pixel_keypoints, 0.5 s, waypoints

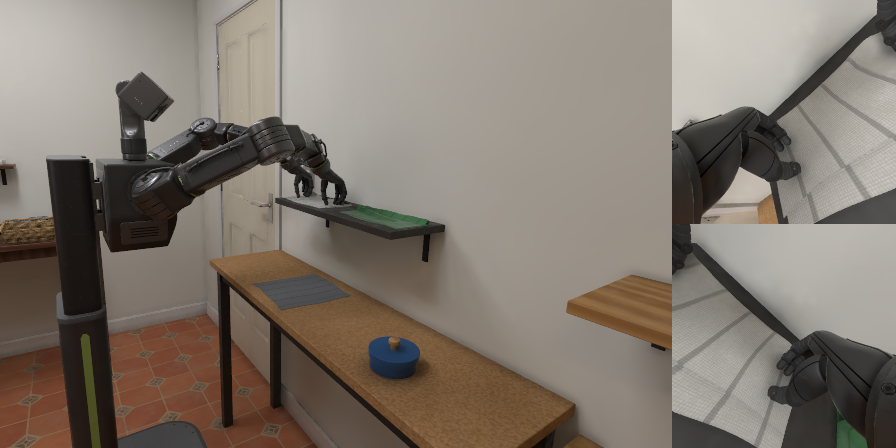R -16 -75 1310, -3 98 20, 82 -9 56, 23, tips 12 20 104, 17 56 105, 3 56 105, -11 58 102, -23 59 92. L -122 -110 1460, -3 98 21, -82 9 -56, 25, tips 12 -20 105, 17 -57 105, 3 -57 105, -11 -57 102, -24 -59 92. Base. Camera 519, 3 -98 -20

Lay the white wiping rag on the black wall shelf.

R499411507495466510503465505t500501500i500501500m501502500r500499500l500500500 L471406507466455509475454504t500498499i500500501m501499500r500500500l499500500 B500501500
